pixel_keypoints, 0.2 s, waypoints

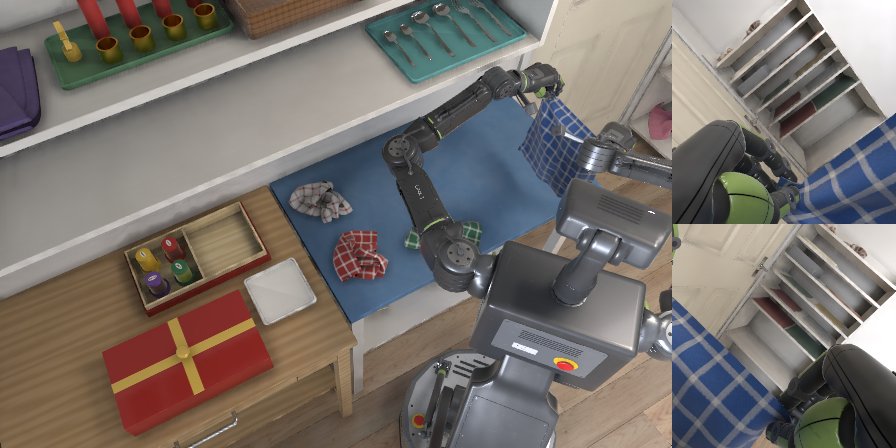R 672 -188 1387, 29 26 92, 62 -79 3, 0, tips 15 40 125, 22 51 126, 4 48 125, -12 47 122, -28 49 109. L 577 -347 1494, 48 27 83, -75 61 23, 0, tips 18 -49 122, 21 -63 125, 4 -46 125, -12 -51 121, -28 -53 110. Base. Camera 2206, -4 -54 -84

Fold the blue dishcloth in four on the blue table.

R777363526766397524771387524t502514495i498490496m500498499r500501500l500501500 L707284528713319525721309523t497495498i500503499m500501499l500500500 B500500500
